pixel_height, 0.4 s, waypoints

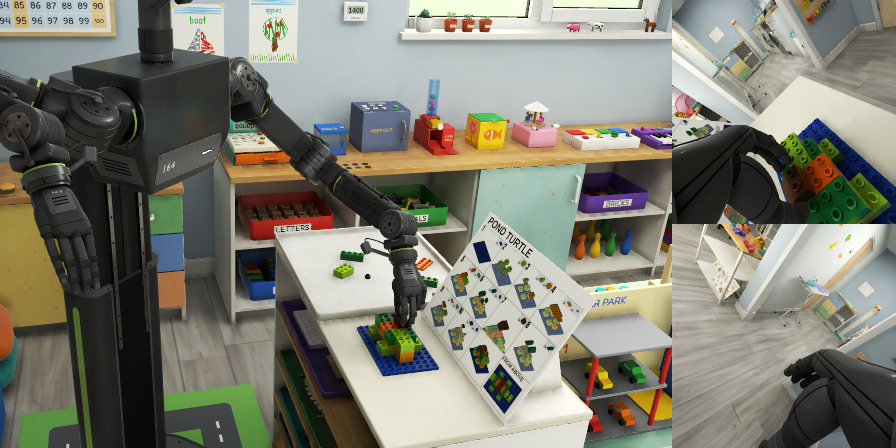R -339 489 923, -1 100 0, 63 1 -78, 81, tips 13 -10 103, 18 89 104, 3 90 105, -11 90 102, -24 88 86. L 189 833 1424, 1 100 -1, -26 1 97, 41, tips 13 -12 104, 20 -66 105, 6 -66 105, -8 -34 55, -18 -33 49. Base. Camera 910, 2 40 92, 100 -5 0

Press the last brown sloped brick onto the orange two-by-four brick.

R076268421t500500500 L402306096501500500501t500500500i500500500m500500500r500500500l500500500 B500500500
